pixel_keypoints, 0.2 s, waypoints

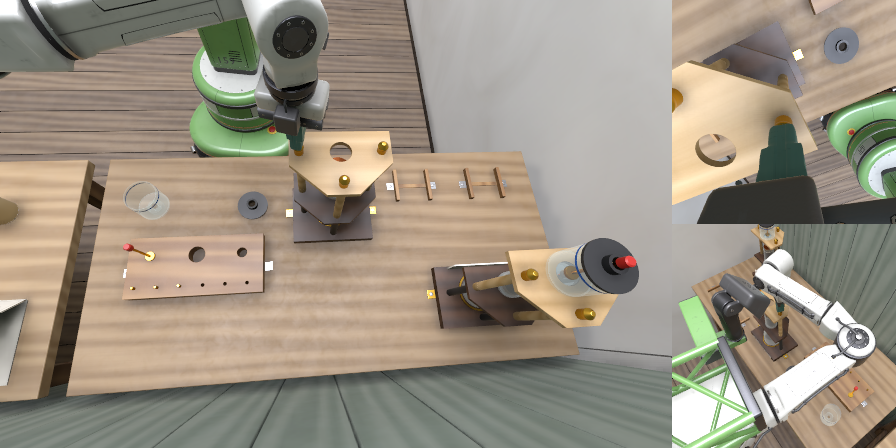R -67 -146 520, -7 31 95, -98 -21 0, 0. Base. Camera 1541, 7 -31 -95

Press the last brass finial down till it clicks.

R457308533467381526456377526
